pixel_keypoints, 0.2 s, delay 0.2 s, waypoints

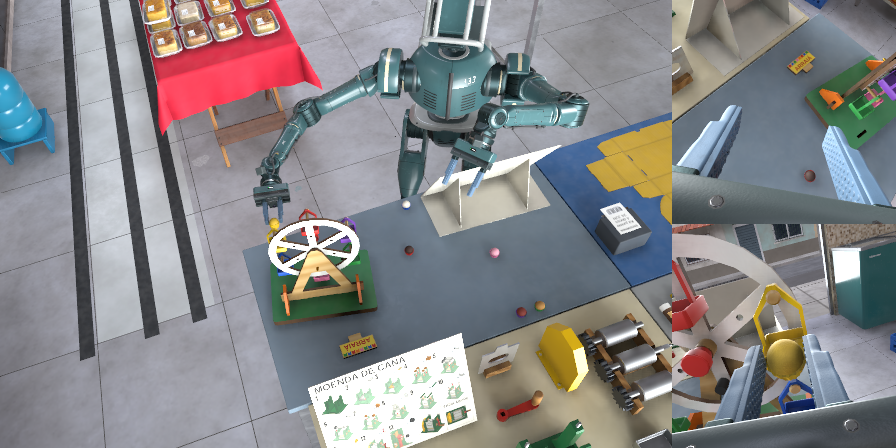R -192 -15 1744, 12 81 -57, -99 14 0, 32. L 339 -105 1566, -39 89 22, -78 -45 43, 68. Base. Camera 1631, -9 -60 -79

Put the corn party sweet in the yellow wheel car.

R436447493445492493432494493 L640383499607432500634452500 B500500500
